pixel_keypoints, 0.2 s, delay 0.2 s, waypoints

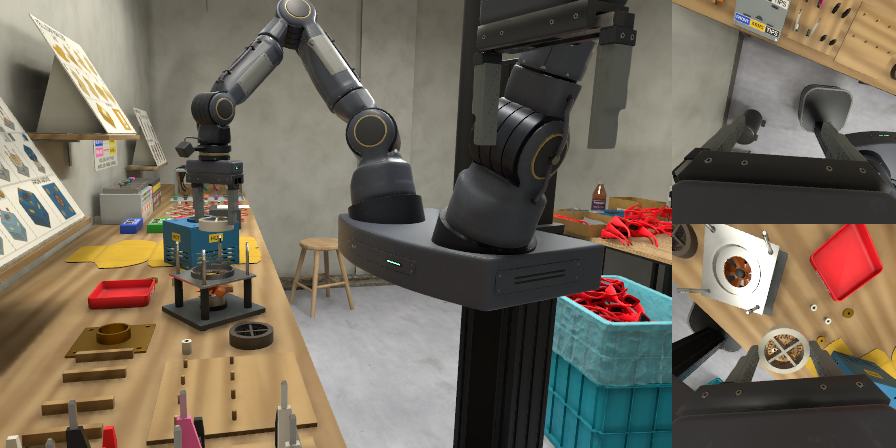R -254 -13 1061, -2 99 17, -93 -8 35, 71. L 171 -78 429, -2 98 17, -47 -16 87, 110. Base. Camera 337, 2 -98 -17

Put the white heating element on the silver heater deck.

R375399412390494405364488422 L711143500 B500500501
